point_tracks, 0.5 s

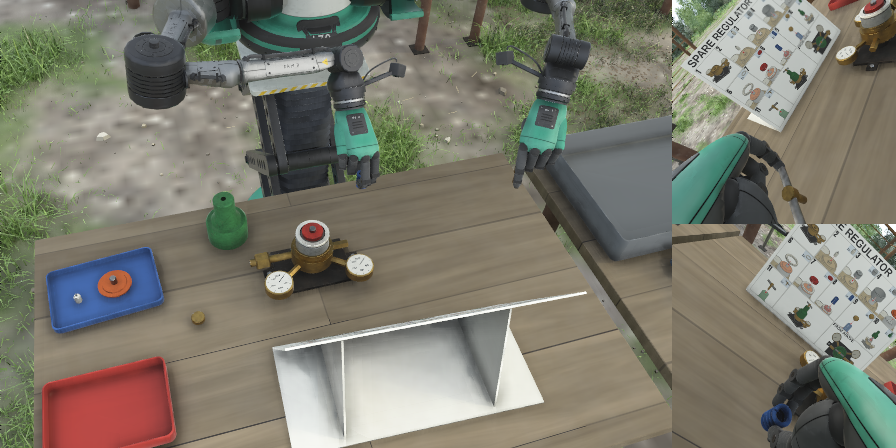R 50 -96 1236, -4 64 76, 28 74 -61, 17, tips 14 32 124, 24 64 125, 6 62 125, -10 43 56, -22 41 51. L 349 -106 1206, -4 64 77, 32 -72 61, 43, tips 15 -8 125, 15 -85 125, 6 -45 63, -10 -43 56, -22 -42 51. Base. Camera 982, 4 -64 -76
0: (365.5, 126.5, 1.144)
1: (358.1, 167.0, 1.247)
2: (363.9, 180.0, 1.225)
3: (0.014, 0.032, 0.124)
4: (0.024, 0.064, 0.125)
5: (0.006, 0.062, 0.125)
6: (-0.010, 0.043, 0.056)
7: (-0.022, 0.041, 0.051)
10: (537.7, 118.6, 1.114)
11: (521.7, 156.2, 1.225)
12: (517.1, 178.3, 1.187)
13: (0.015, -0.008, 0.125)
14: (0.015, -0.085, 0.125)
15: (0.006, -0.045, 0.063)
16: (-0.010, -0.043, 0.056)
17: (-0.022, -0.042, 0.051)
base: (0.000, 0.000, 0.000)

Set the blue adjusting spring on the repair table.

0: (362.5, 154.2, 1.197)
1: (356.9, 193.4, 1.296)
2: (360.1, 201.0, 1.282)
3: (0.015, 0.041, 0.121)
4: (0.023, 0.059, 0.124)
5: (0.006, 0.059, 0.123)
6: (-0.010, 0.044, 0.056)
7: (-0.021, 0.041, 0.052)
10: (537.5, 118.6, 1.113)
11: (521.1, 158.7, 1.220)
12: (517.6, 175.5, 1.191)
13: (0.016, -0.021, 0.124)
14: (0.016, -0.073, 0.125)
16: (-0.011, -0.044, 0.055)
17: (-0.021, -0.041, 0.051)
